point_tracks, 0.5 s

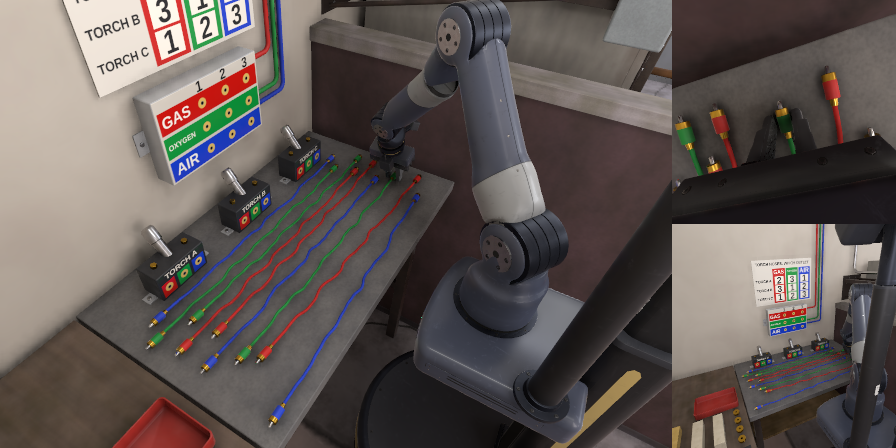R 164 -140 1220, 16 48 86, 86 37 -36, 22. Base. Camera 748, 3 -73 -69
0: (390.7, 147.0, 1.116)
1: (386.3, 171.2, 1.227)
2: (399.6, 176.0, 1.212)
base: (0.000, 0.000, 0.000)

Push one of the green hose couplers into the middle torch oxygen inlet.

0: (390.7, 147.5, 1.117)
1: (389.8, 172.9, 1.224)
2: (396.2, 175.2, 1.217)
